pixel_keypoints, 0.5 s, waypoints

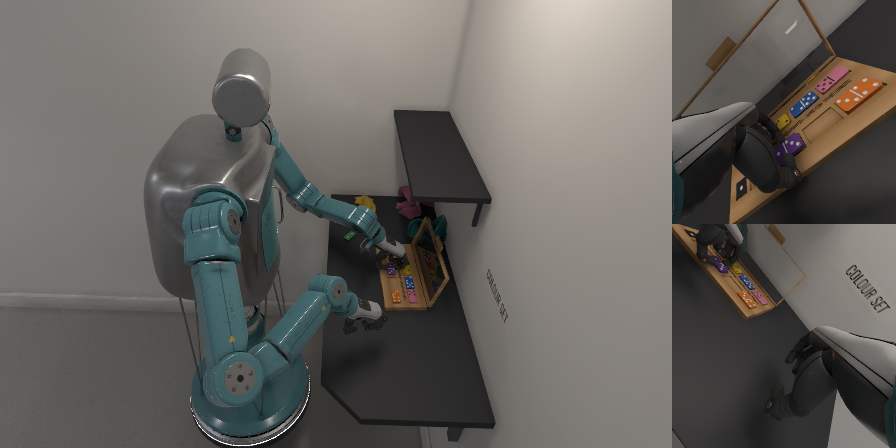R 74 282 1087, -3 79 61, 97 -12 20, 23, tips 16 21 106, 16 73 108, 6 44 74. L 181 151 1359, -3 79 61, -100 1 -6, 11, tips 18 -28 106, 18 -64 108, 7 -45 64. Base. Camera 961, 3 -79 -61

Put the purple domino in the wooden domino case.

R530612500518660499535656501t500500500i500500500m500500500 L558525500548567500559567500t500503500i500496500m500500500
